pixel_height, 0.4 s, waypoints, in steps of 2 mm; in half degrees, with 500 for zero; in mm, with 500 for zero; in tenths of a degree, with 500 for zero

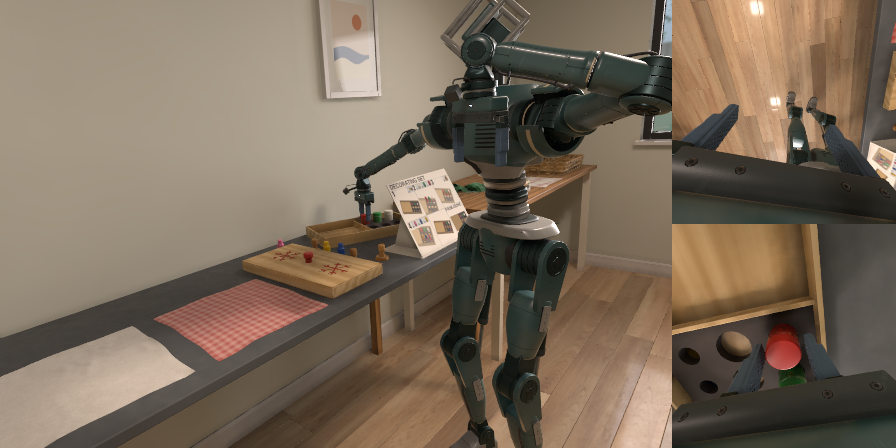R 101 482 1980, 0 100 1, -41 -1 91, 50. L 287 114 908, 0 100 0, -42 0 91, 110. Base. Camera 1336, -2 25 97, 100 8 0

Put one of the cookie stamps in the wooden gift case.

R363207450500500499500 L478157611500501500500 B500500500
